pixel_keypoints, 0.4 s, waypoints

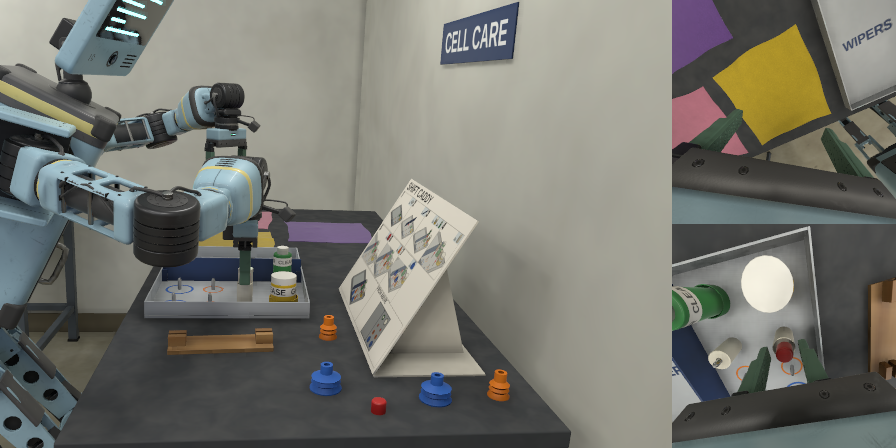R -186 104 1241, -5 97 23, 14 23 -96, 39. L -305 -143 1688, -5 98 22, -55 15 -82, 110. Base. Camera 462, 5 -97 -22

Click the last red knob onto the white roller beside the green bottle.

R410486499409566499409579499 L391357500 B500500500
